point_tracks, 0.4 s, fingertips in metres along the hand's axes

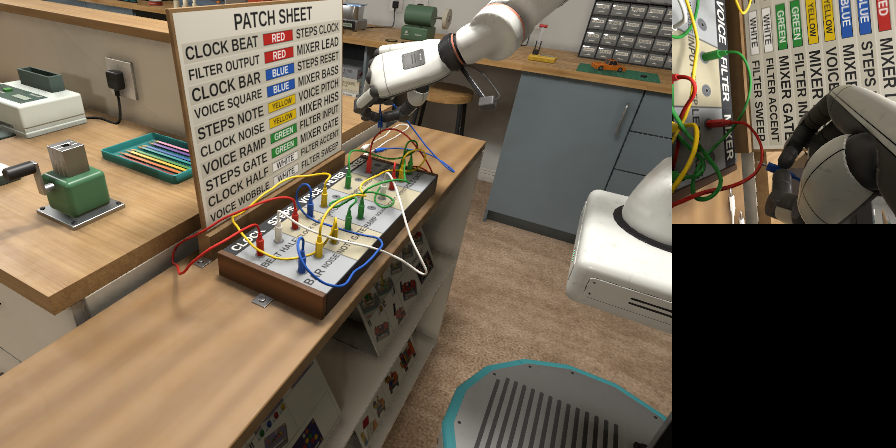R 89 -220 940, -22 34 92, -97 -2 -22, 0, tips 25 52 154, 27 77 157, 9 64 90, -14 61 81, -31 59 73. Base. Camera 421, 6 -86 -51
0: (397.3, 81.7, 0.831)
1: (382.2, 118.0, 0.943)
2: (373.1, 117.3, 0.938)
3 thumb: (0.025, 0.052, 0.154)
4 index: (0.027, 0.077, 0.157)
5 middle: (0.009, 0.064, 0.090)
6 ring: (-0.014, 0.061, 0.081)
7 little: (-0.031, 0.059, 0.073)
base: (0.000, 0.000, 0.000)

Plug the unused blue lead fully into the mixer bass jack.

0: (390.5, 102.6, 0.855)
1: (379.4, 138.1, 0.965)
2: (370.3, 138.0, 0.962)
3 thumb: (0.026, 0.057, 0.153)
4 index: (0.027, 0.073, 0.155)
6 ring: (-0.014, 0.061, 0.080)
